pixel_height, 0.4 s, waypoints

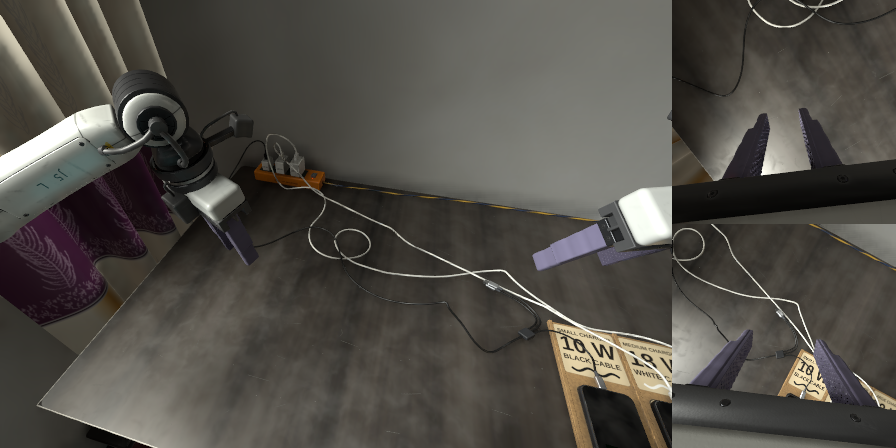R 327 326 271, -4 91 41, 100 0 10, 83. L -161 391 346, 11 98 14, 77 0 -64, 41. Base. Head 5 44. Camera 521, 0 69 72, 100 0 0

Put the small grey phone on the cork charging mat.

R575255196501500500500 L239247129 B500500500 E497500
